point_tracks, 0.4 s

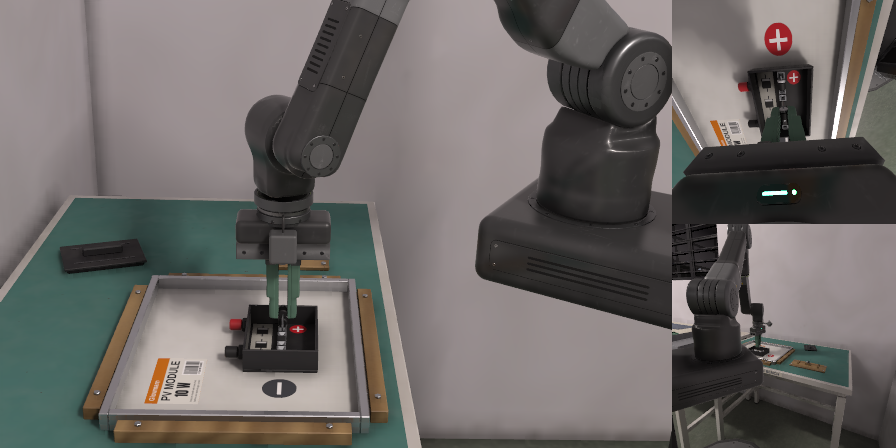R -66 102 1109, -3 93 37, 100 1 5, 11. Camera 1299, 3 -93 -37
0: (282.6, 215.2, 1.065)
1: (269.5, 305.4, 1.108)
2: (294.3, 305.5, 1.110)

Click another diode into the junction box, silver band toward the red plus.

0: (282.1, 220.8, 1.067)
1: (273.3, 310.8, 1.111)
2: (289.4, 311.0, 1.111)
